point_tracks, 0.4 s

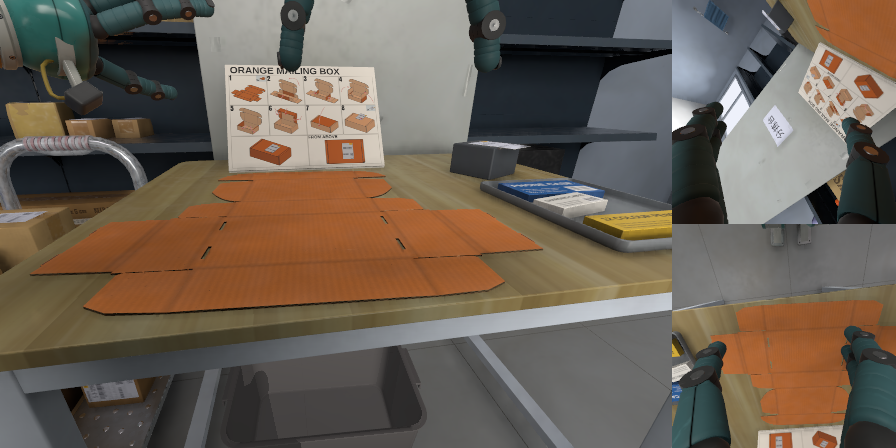R 41 -129 225, 0 93 38, -99 4 -10, 126, tips 0 -75 146, 12 74 147, -12 74 147. L -192 -210 375, 66 -28 70, -60 36 71, 126, tips 0 75 145, 12 -74 147, -12 -74 147. Base. Head -6 22. Camera 176, 0 -93 -37
0: (404.8, -187.7, 0.180)
1: (485.2, 48.7, 0.232)
2: (289.6, 45.1, 0.218)
3: (0.000, -0.075, 0.146)
4: (0.012, 0.074, 0.147)
5: (-0.012, 0.074, 0.147)
10: (48.5, 36.2, 0.291)
11: (165.1, 90.8, 0.427)
12: (193.8, -2.4, 0.323)
13: (0.000, 0.075, 0.145)
14: (0.012, -0.074, 0.147)
15: (-0.012, -0.074, 0.147)
base: (0.000, 0.000, 0.000)
head: (-0.104, 0.383)

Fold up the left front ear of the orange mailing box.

0: (405.0, -188.2, 0.179)
1: (485.4, 48.5, 0.231)
2: (289.7, 44.8, 0.218)
10: (49.2, 49.1, 0.290)
11: (167.3, 136.7, 0.415)
12: (199.2, 26.7, 0.342)
